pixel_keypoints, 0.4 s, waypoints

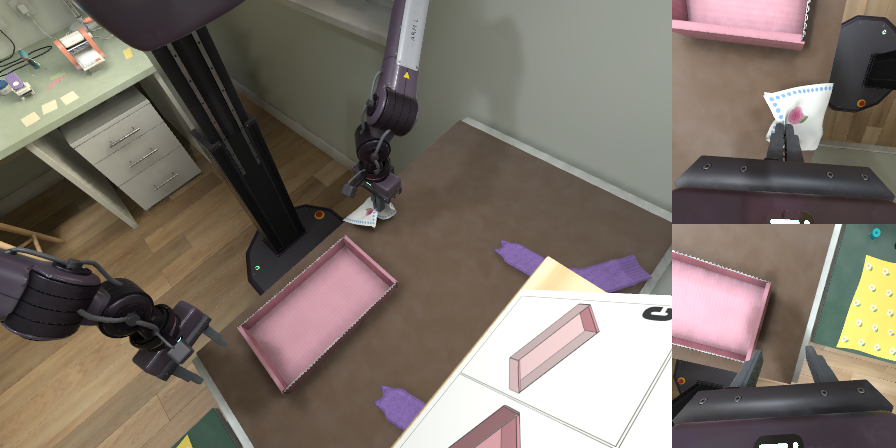R -238 252 585, 31 65 69, -46 74 -49, 61. L 109 -47 796, 18 56 81, -67 -54 51, 2. Base. Camera 736, -14 -52 -84

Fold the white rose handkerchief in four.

R328660500 L556442467555486471559490476 B500500500
